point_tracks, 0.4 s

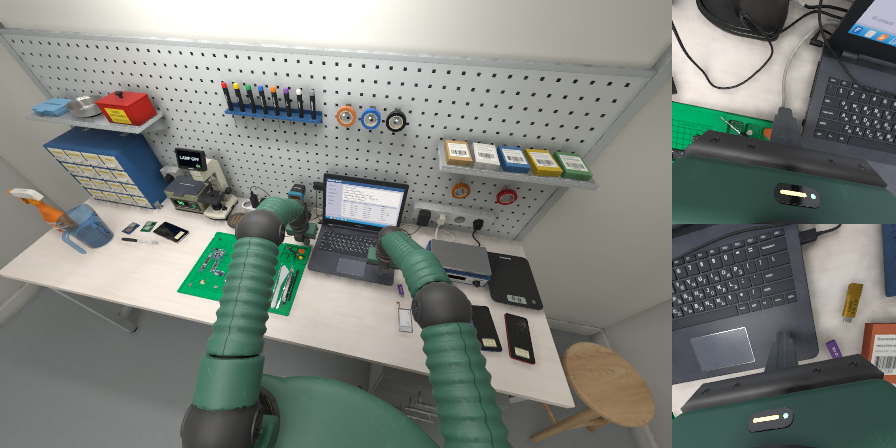R 166 176 952, 3 52 85, 98 16 -14, 0. L -120 74 1054, 6 46 89, 98 16 -15, 0. Base. Camera 865, 0 -66 -75
0: (383.4, 257.0, 0.849)
1: (376.6, 269.6, 0.953)
2: (382.0, 270.5, 0.950)
10: (300.8, 228.2, 0.948)
11: (308.2, 241.3, 1.053)
12: (303.6, 240.5, 1.056)
base: (0.000, 0.000, 0.000)

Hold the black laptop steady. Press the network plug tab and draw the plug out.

0: (383.2, 257.9, 0.854)
1: (376.6, 270.5, 0.957)
2: (382.0, 271.5, 0.954)
10: (294.6, 224.9, 0.962)
11: (302.4, 238.3, 1.066)
12: (297.8, 237.5, 1.069)
